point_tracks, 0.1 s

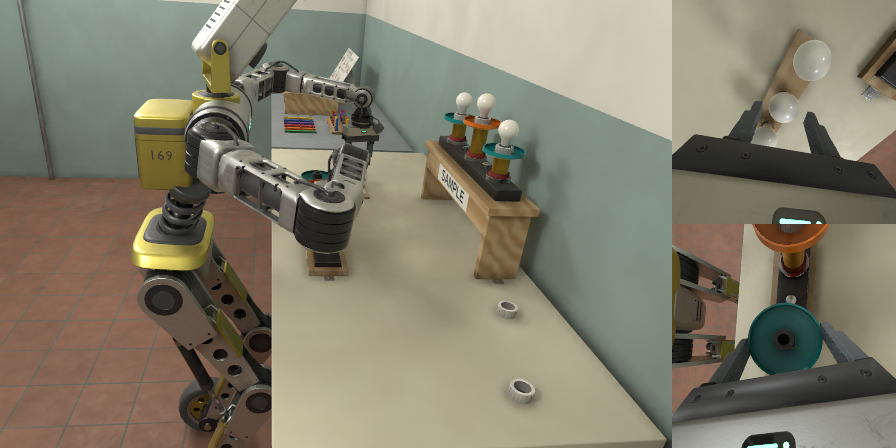R -19 -14 1208, -25 55 80, 93 -10 36, 97. L 72 -202 1663, -7 90 43, -93 10 -36, 59. Base. Camera 618, 7 -90 -43
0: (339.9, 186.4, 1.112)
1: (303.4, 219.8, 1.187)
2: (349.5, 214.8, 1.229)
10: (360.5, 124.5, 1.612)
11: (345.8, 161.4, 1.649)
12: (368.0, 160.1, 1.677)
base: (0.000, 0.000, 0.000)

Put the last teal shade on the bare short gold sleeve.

0: (339.6, 189.0, 1.115)
1: (300.7, 222.5, 1.187)
2: (351.8, 216.8, 1.234)
10: (359.5, 131.3, 1.621)
11: (345.3, 168.0, 1.658)
12: (367.4, 166.3, 1.687)
